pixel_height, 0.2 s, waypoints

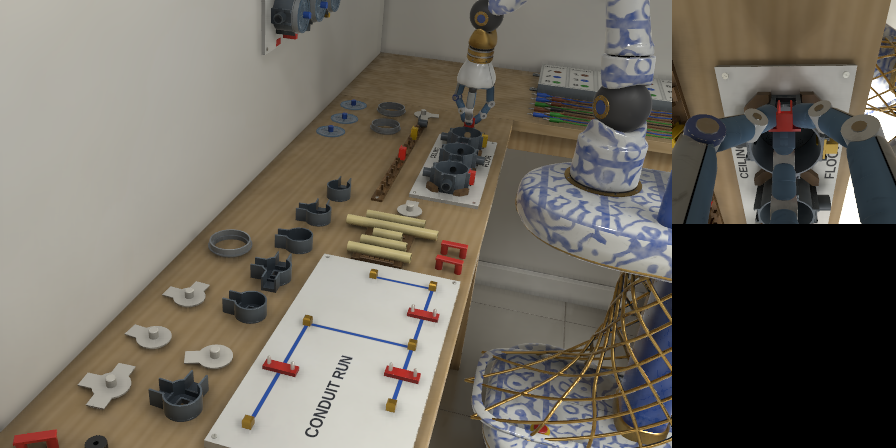R 351 584 1599, 0 100 8, 66 5 -75, 6, tips 0 -12 146, 12 7 146, -6 4 145. Base. Camera 655, 2 49 87, 100 -5 0

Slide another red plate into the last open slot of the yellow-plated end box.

R469120066500500500494t501513493i483488490m514492491 B500500500
